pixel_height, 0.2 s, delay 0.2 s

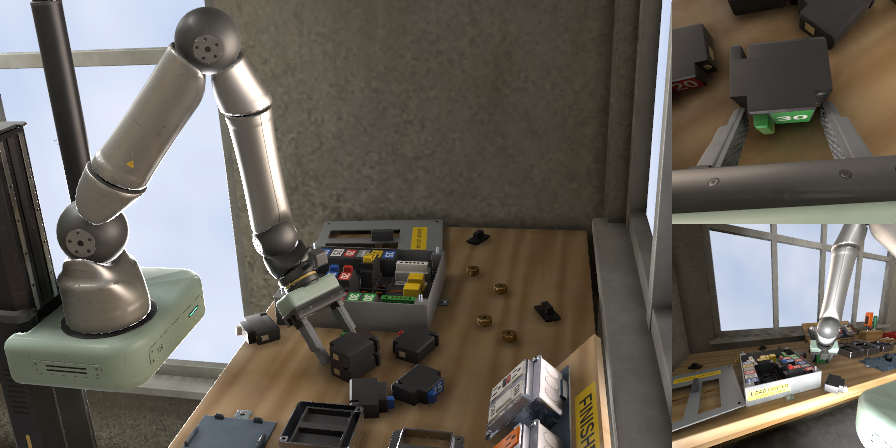R -42 676 1175, 45 77 -46, -71 0 -71, 64. Camera 703, -3 36 93, 100 7 0

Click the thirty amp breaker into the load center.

R338348028500500500475
